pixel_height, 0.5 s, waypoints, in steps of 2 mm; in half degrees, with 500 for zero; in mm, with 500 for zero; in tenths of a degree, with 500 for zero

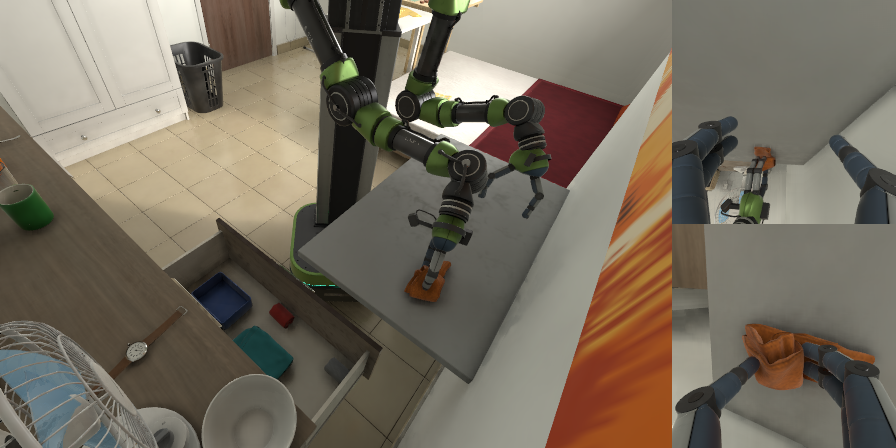R 251 600 423, -11 96 -25, 38 27 89, 45, tips 0 -35 146, 12 27 148, -12 27 148. L 485 566 636, -36 81 -47, 78 -2 -62, 100, tips 0 59 145, 12 -58 146, -12 -58 147. Base. Camera 1487, 5 73 68, 100 -7 0

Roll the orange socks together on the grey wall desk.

R433263447517505492525t500491499i500516498m500516498 L504201461500500500501t500500500i500500500m500500499 B500500500
